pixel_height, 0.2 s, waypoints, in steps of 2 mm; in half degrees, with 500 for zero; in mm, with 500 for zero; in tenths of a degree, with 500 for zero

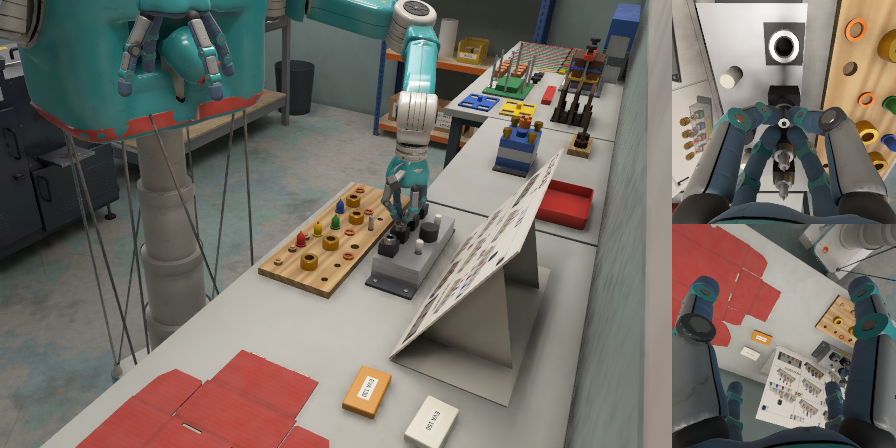R -181 193 676, 0 100 0, 68 0 73, 126, tips 0 -73 123, 72 0 123, 0 72 123, -72 0 123. L 164 527 962, 0 100 0, -95 0 -32, 13, tips 0 13 123, 13 0 123, 0 -14 124, -13 0 123. Base. Camera 1434, 3 50 87, 100 -6 0

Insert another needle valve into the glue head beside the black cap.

R179076621500500500500 L400204463499500500512t500506499i506500500m500494500r494500500 B501500500
